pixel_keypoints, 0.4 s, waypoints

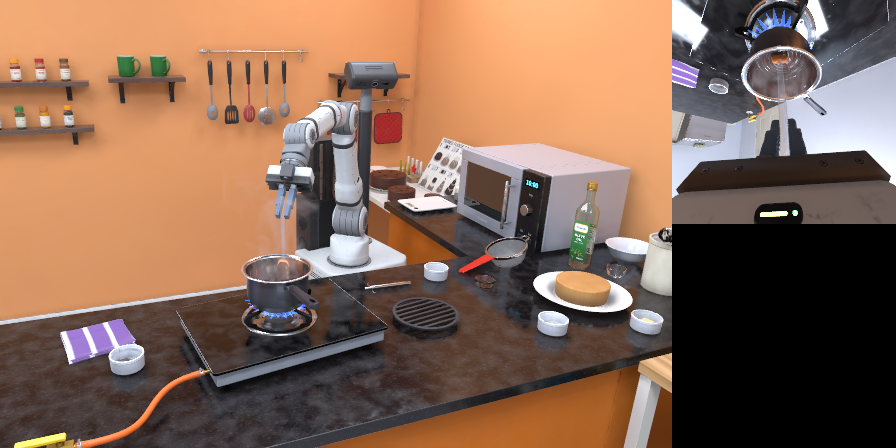R -129 -27 1363, -15 89 -42, 98 8 -18, 11. Base. Camera 740, 2 -94 -33

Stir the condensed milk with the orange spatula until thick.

R435426462421492460429493462
